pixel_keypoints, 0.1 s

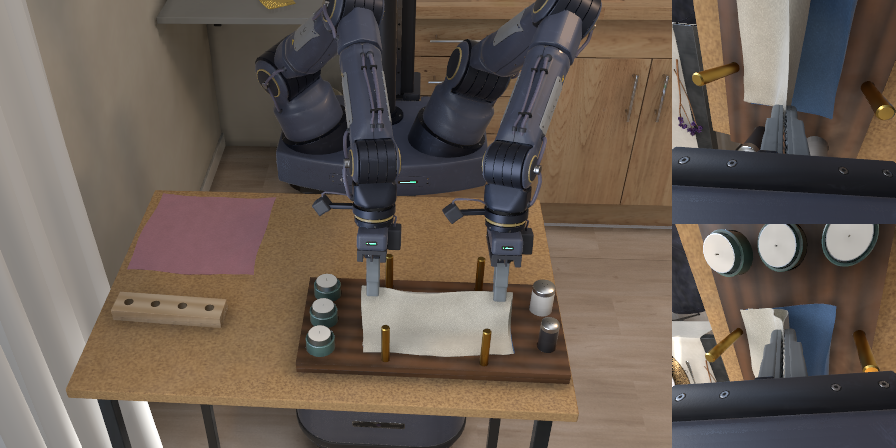R 63 107 1384, 1 92 39, 10 -39 91, 2. L 272 114 1363, 1 92 39, 10 -39 92, 2. Base. Camera 1026, -3 -79 -61

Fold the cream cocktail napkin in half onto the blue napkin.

R537497510535597511536590508 L666504510660598508661605512 B500500500
